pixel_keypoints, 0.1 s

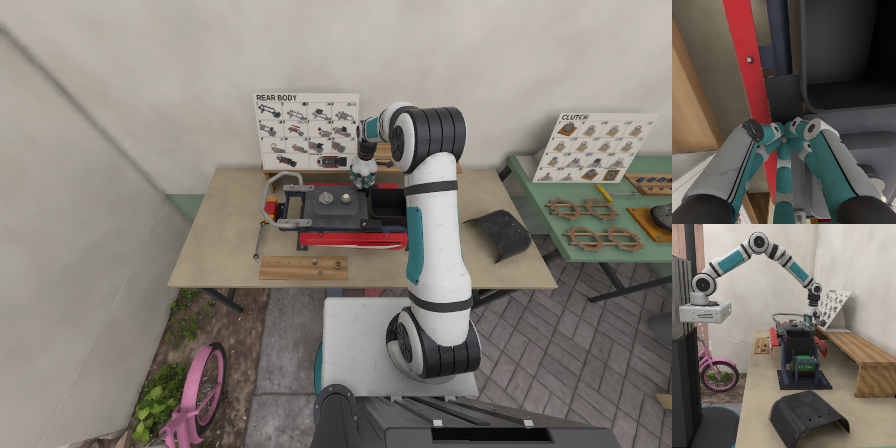R 110 -172 957, 0 54 84, -87 41 -27, 7, tips 0 -12 147, 12 -4 146, 7 9 147, -7 9 147, -12 -3 146. Base. Head 0 57. Camera 906, 0 -54 -84

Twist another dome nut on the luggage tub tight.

R528406500526439496523439503t500512493i486505491m490487490r510487490l515504491 B500500500
